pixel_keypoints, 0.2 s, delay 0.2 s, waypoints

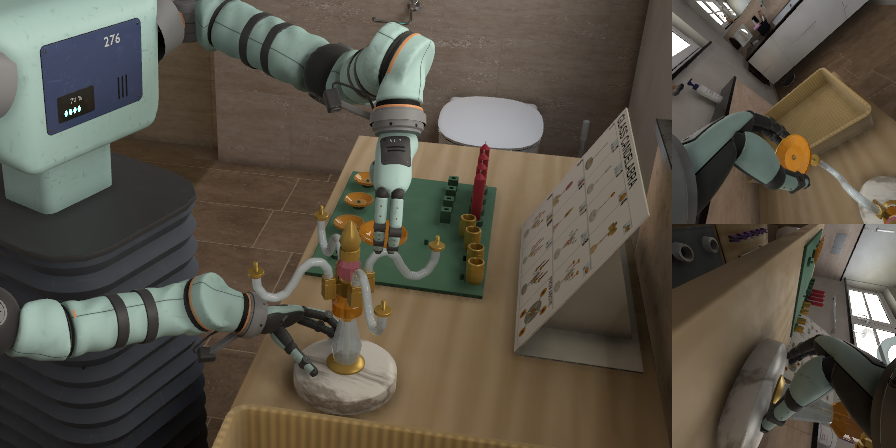R -19 190 1285, 73 68 1, 45 -48 75, 79, tips 2 -6 103, 13 87 104, 3 85 105. L 56 8 1047, -5 85 52, -4 -52 85, 51, tips 13 -6 105, 21 -70 105, 6 -70 105. Base. Camera 818, 2 -88 -48

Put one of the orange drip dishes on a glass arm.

R428616501471729503500672501t510499501i505498501m500499500 L555444507546556501550595512t501485499i498508500m500507499 B500500500
